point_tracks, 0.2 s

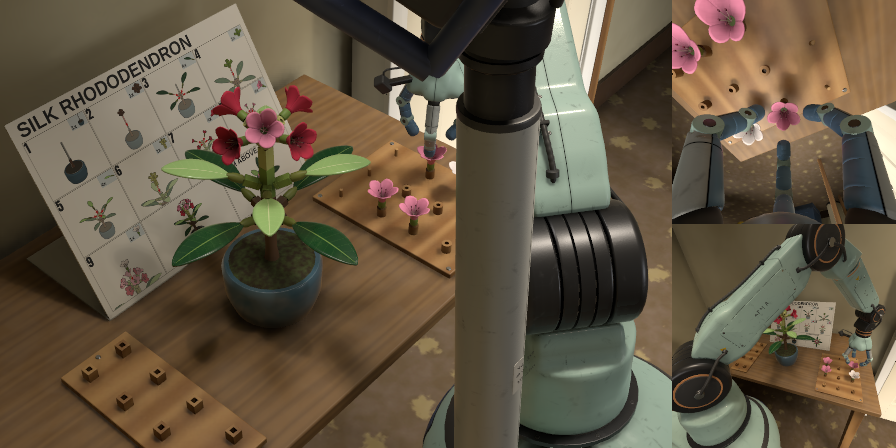R 150 -138 1547, -1 75 66, 16 -65 75, 50, tips 0 -33 146, 29 17 147, -29 16 147. Base. Camera 1016, 0 -75 -66
0: (436.9, 69.1, 1.468)
1: (428.6, 148.1, 1.520)
2: (432.5, 122.0, 1.573)
3: (0.000, -0.033, 0.146)
4: (0.029, 0.017, 0.147)
5: (-0.029, 0.016, 0.147)
base: (0.000, 0.000, 0.000)

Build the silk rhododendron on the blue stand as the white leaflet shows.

0: (436.1, 71.2, 1.471)
1: (428.3, 149.6, 1.525)
2: (431.9, 123.1, 1.577)
3: (0.000, -0.033, 0.147)
